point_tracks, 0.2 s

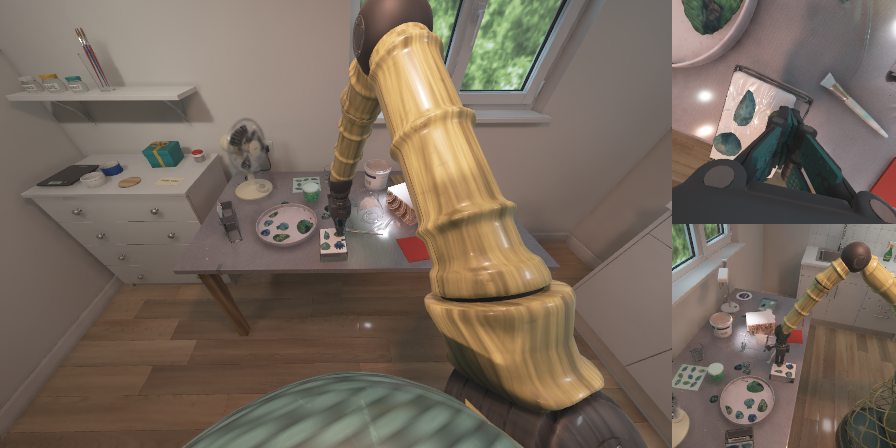R 13 21 954, -1 74 67, 98 -13 15, 0. Base. Head -24 42. Camera 1489, 0 -74 -67
0: (338.7, 205.4, 0.873)
1: (335.8, 228.3, 0.952)
2: (340.4, 227.7, 0.955)
base: (0.000, 0.000, 0.000)
head: (-0.418, 0.732)

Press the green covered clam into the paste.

0: (338.7, 207.1, 0.878)
1: (335.8, 229.7, 0.957)
2: (340.5, 229.0, 0.960)
